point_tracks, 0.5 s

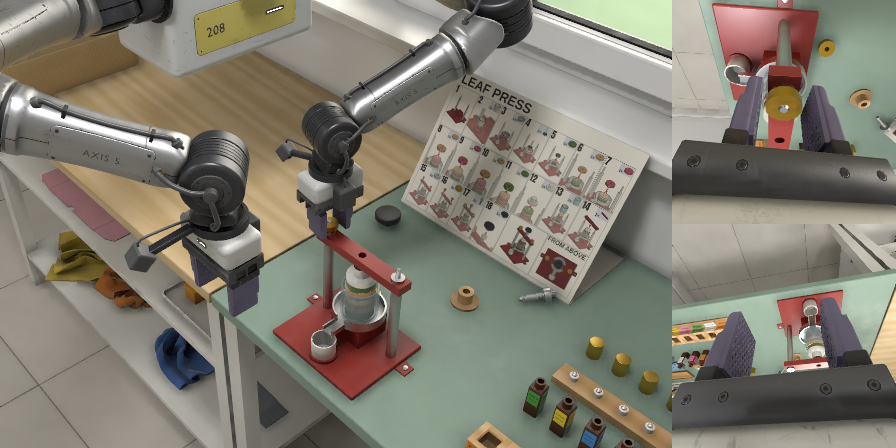R -138 78 962, -2 78 63, -68 -47 56, 60. L -10 -3 1265, -2 78 63, 81 -36 47, 37. Base. Camera 994, 2 -78 -63
0: (217.6, 209.7, 0.887)
1: (244.6, 302.7, 0.939)
2: (205.7, 269.5, 0.984)
10: (329.8, 160.7, 1.190)
11: (342.7, 215.1, 1.279)
12: (314.4, 227.6, 1.252)
base: (0.000, 0.000, 0.000)

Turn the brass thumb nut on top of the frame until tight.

0: (217.5, 210.1, 0.887)
1: (244.5, 303.0, 0.940)
2: (205.6, 269.8, 0.985)
10: (330.0, 161.1, 1.191)
11: (324.5, 211.2, 1.288)
12: (333.1, 232.4, 1.245)
